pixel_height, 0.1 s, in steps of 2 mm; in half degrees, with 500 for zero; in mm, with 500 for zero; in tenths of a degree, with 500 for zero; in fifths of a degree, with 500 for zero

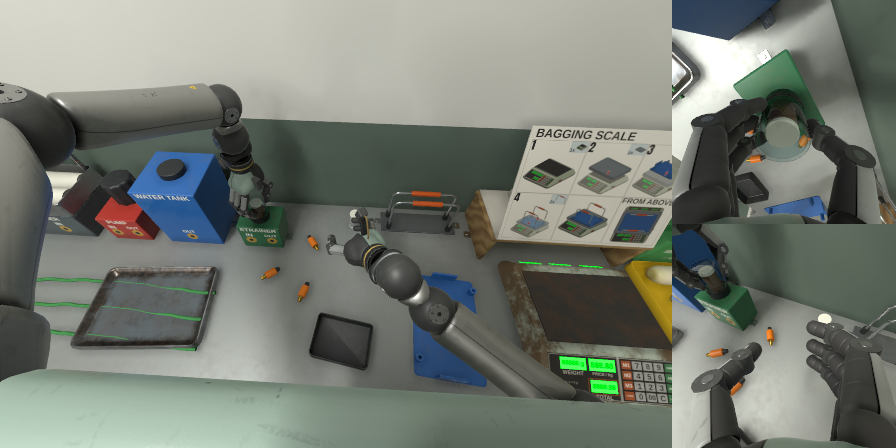R 24 552 368, -36 56 75, 90 0 43, 52, tips 0 -36 145, 23 34 146, 0 34 146, -23 34 146. L -231 594 497, 0 100 -1, 63 0 78, 51, tips 0 33 144, 23 -28 146, 0 -35 146, -23 -27 145. Base. Head 3 54. Camera 1513, 0 81 59, 100 0 0

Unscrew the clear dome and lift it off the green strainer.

R345233481500500500501t500500500i500501500m500501500r500500500 L255204460500446500485t500473491i500511497m500522495r500510498 B500500500
